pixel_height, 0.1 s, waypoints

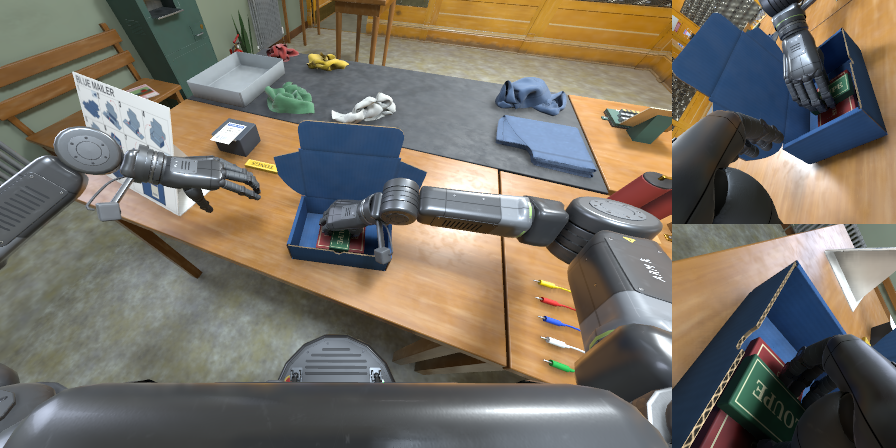R 15 513 329, 0 96 27, -99 -4 14, 46, tips 15 15 124, 21 77 125, 4 77 126, -13 73 121, -28 73 109. L -236 388 333, 20 96 20, -96 24 -17, 96, tips 15 12 123, 21 -106 124, 4 -107 125, -13 -107 121, -28 -103 103. Base. Head 0 53. Camera 549, 0 82 57, 100 0 0

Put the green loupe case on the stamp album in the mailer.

R341232035499500499485t500511499i499494500m500495499r500499500l500500500 L231199160500500500496t500490501i500508501m500506500r500505500l500504502 B499500500 E501499
